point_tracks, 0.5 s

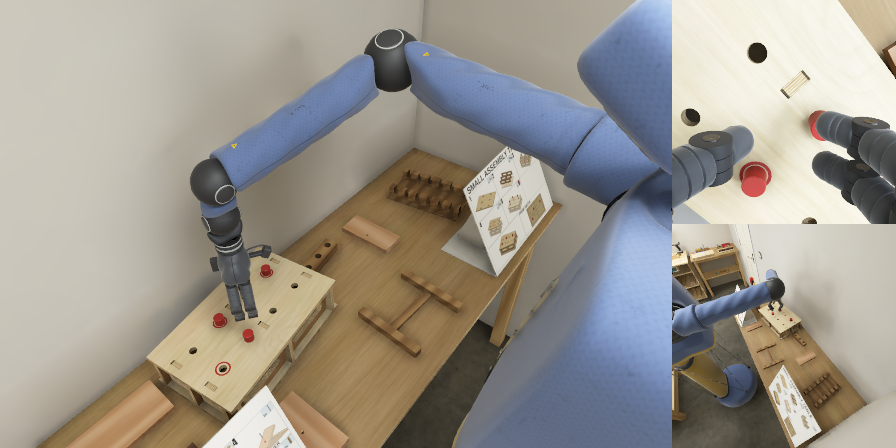R -217 186 1128, 6 77 64, 22 61 -76, 42, tips 0 -33 176, 15 31 178, -15 32 178. Base. Camera 1083, -5 -74 -67
0: (234.4, 265.1, 1.051)
1: (243.6, 291.3, 1.151)
2: (245.4, 310.3, 1.104)
3: (0.000, -0.033, 0.176)
4: (0.015, 0.031, 0.178)
5: (-0.015, 0.032, 0.178)
base: (0.000, 0.000, 0.000)

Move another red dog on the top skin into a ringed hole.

0: (230.8, 278.8, 1.033)
1: (240.7, 304.8, 1.132)
2: (242.3, 324.5, 1.084)
3: (0.000, -0.032, 0.177)
4: (0.015, 0.032, 0.178)
